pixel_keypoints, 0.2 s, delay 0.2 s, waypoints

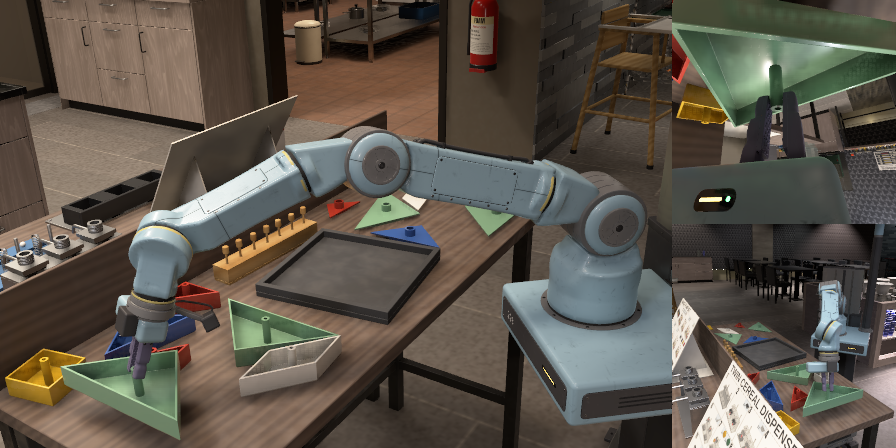R -291 213 1114, -24 95 21, 55 31 -77, 12. Base. Camera 1530, -4 -91 -41

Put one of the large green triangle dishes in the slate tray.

R357535534338641529343649538 B500500500
